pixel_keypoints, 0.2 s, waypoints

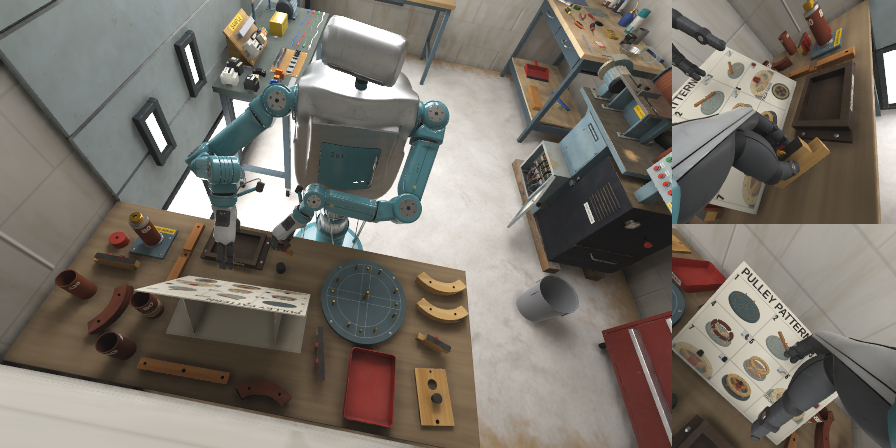R -285 63 836, -12 54 83, -4 83 -55, 96, tips 15 -12 123, 21 106 124, 4 106 125. L -178 62 1032, -12 54 83, 78 -46 41, 17, tips 16 -32 124, 21 -66 126, 4 -62 125. Base. Camera 1877, 11 -54 -83

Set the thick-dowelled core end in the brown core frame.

R389497500 L447491480450519479445523485t502487496i499510497m500504499
